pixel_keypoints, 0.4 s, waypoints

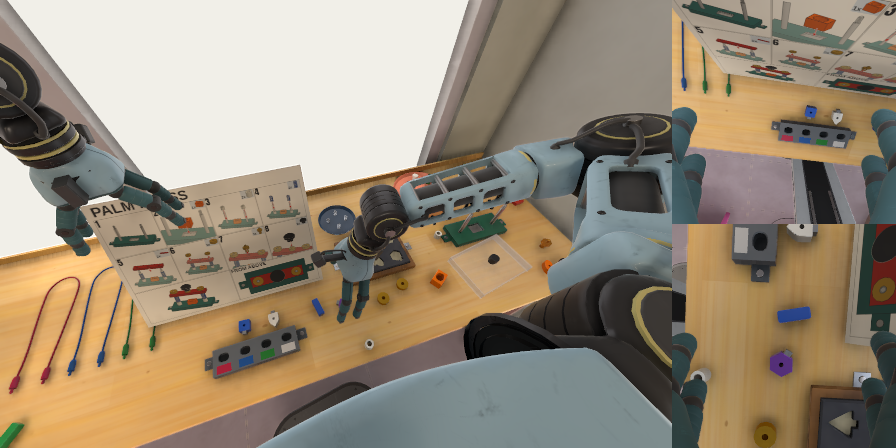R 3 132 543, -32 68 66, -36 -73 57, 112, tips 19 -66 131, 19 66 131, -19 66 131, -19 -66 131. L -320 1 398, 0 62 79, 91 -33 26, 112, tips 19 66 131, 19 -66 131, -19 -66 131, -19 66 131. Base. Head -25 52. Camera 633, 0 -61 -79

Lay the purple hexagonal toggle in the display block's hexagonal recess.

R521545522510628535492564504t500518500i500483500m500483500r500517500 L233407500341479500247521500 B500500500
